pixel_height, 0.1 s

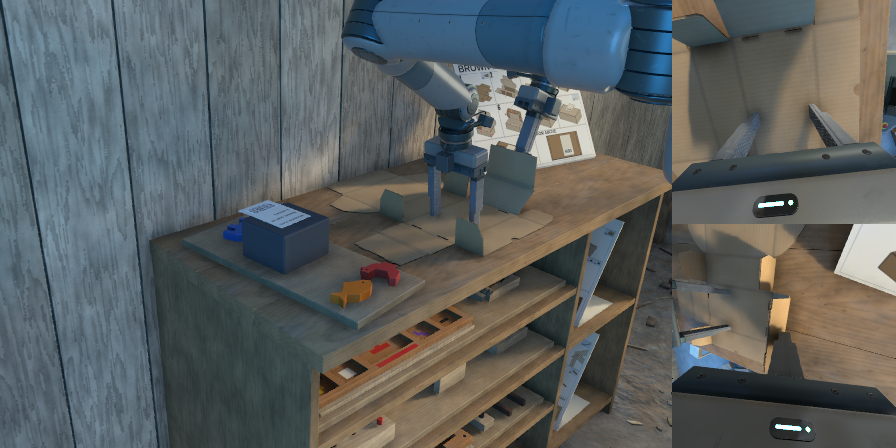R 430 492 1467, -27 93 -25, 68 36 64, 0. L 268 567 1323, 10 99 9, 69 0 -73, 91. Base. Camera 583, 1 41 91, 100 -3 0

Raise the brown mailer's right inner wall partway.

R541166091511500488500 L453220006500500499501 B500500500
